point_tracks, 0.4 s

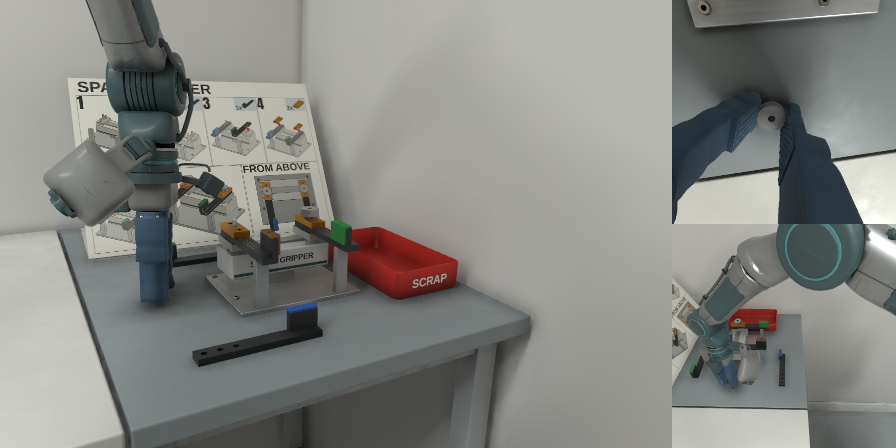R -223 82 665, -2 99 14, 16 14 -98, 23. Base. Camera 280, 3 -96 -26
0: (151.1, 192.8, 0.647)
1: (157.1, 285.4, 0.686)
2: (151.4, 294.7, 0.643)
base: (0.000, 0.000, 0.000)

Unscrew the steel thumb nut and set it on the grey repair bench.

0: (151.0, 197.8, 0.648)
1: (158.2, 288.2, 0.694)
2: (150.9, 301.1, 0.639)
